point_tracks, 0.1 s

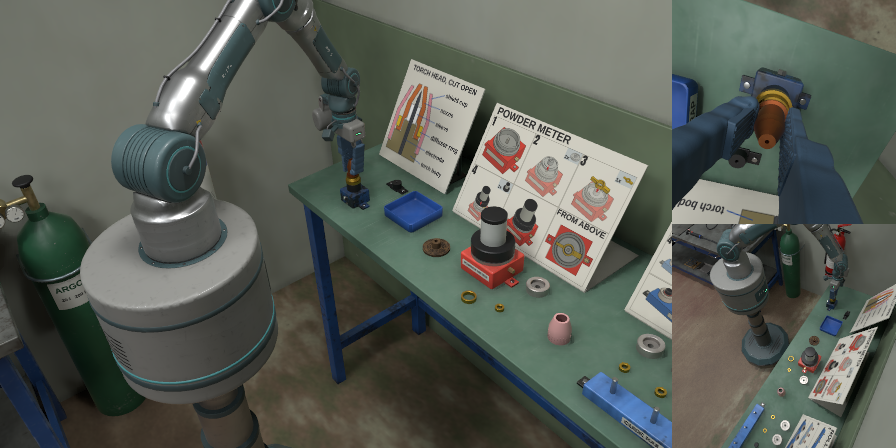R 37 -156 1737, 10 80 59, -56 -44 70, 24. Camera 1006, -11 -80 -59
0: (344.5, 126.2, 1.666)
1: (353.2, 168.6, 1.721)
2: (343.9, 162.5, 1.752)

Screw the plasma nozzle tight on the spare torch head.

0: (346.5, 126.0, 1.667)
1: (351.1, 167.1, 1.730)
2: (350.4, 163.3, 1.746)
